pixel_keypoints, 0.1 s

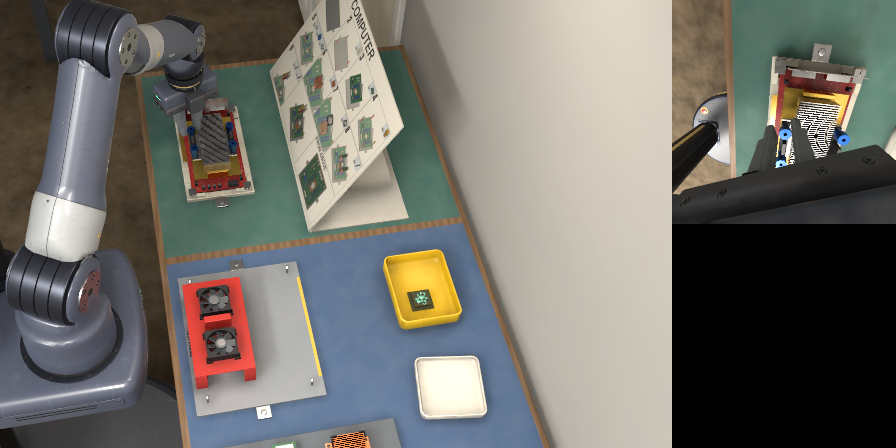R -281 -189 1854, -6 60 80, 81 -44 39, 20. Base. Camera 2269, 6 -59 -80

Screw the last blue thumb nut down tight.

R348286499348363497359343501 B500500500
